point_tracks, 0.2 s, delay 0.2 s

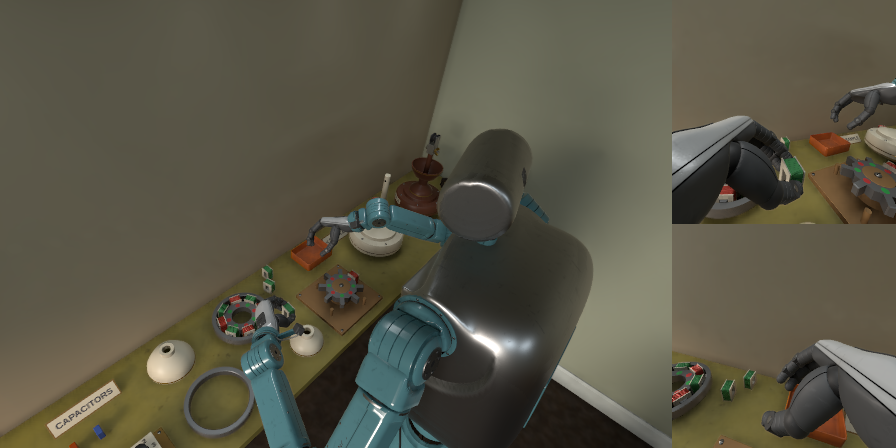R -59 72 1177, -52 83 20, -68 -55 48, 40, tips 14 19 124, 21 74 125, 4 74 125. L -131 231 1014, 43 11 90, 66 64 -40, 25, tips 15 -27 124, 21 -68 125, 4 -67 125. Base. Camera 1733, 8 -75 -65
0: (336.2, 213.9, 1.152)
1: (322.5, 252.0, 1.162)
2: (309.6, 240.8, 1.191)
3: (0.014, 0.019, 0.124)
4: (0.021, 0.074, 0.125)
5: (0.004, 0.074, 0.125)
10: (258.5, 314.4, 0.907)
11: (291.2, 316.1, 1.005)
12: (280.8, 303.7, 1.023)
13: (0.015, -0.027, 0.124)
14: (0.021, -0.068, 0.125)
15: (0.004, -0.067, 0.125)
base: (0.000, 0.000, 0.000)

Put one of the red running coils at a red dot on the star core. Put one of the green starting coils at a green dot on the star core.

0: (336.3, 213.8, 1.152)
1: (322.6, 251.9, 1.162)
2: (309.8, 240.7, 1.191)
3: (0.015, 0.019, 0.124)
10: (258.6, 314.3, 0.906)
11: (289.6, 314.0, 1.008)
12: (282.5, 305.6, 1.020)
13: (0.016, -0.049, 0.117)
14: (0.020, -0.054, 0.121)
15: (0.004, -0.058, 0.122)
base: (0.064, 0.021, 0.000)
